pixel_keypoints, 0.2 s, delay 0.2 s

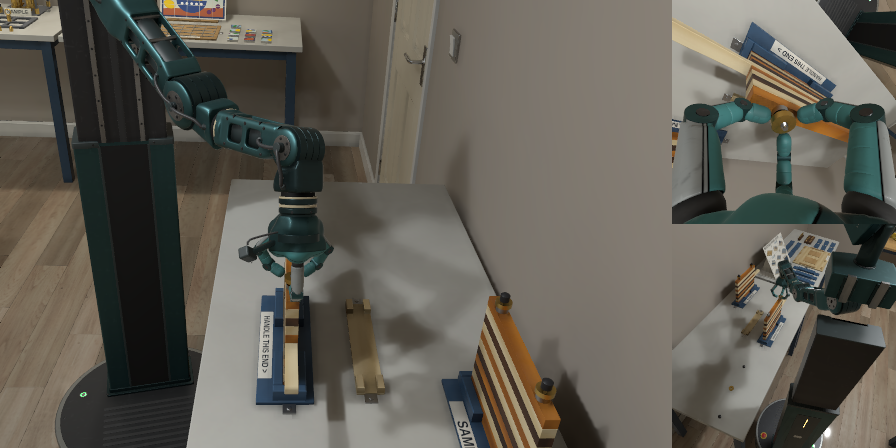R -73 97 1098, -10 70 70, -11 -71 69, 34, tips 0 -25 136, 22 13 136, -22 12 136. Base. Camera 864, 6 -86 -50

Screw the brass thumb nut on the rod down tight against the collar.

R466509504462599504449569495t500499500i500500500m500500500 B500500500
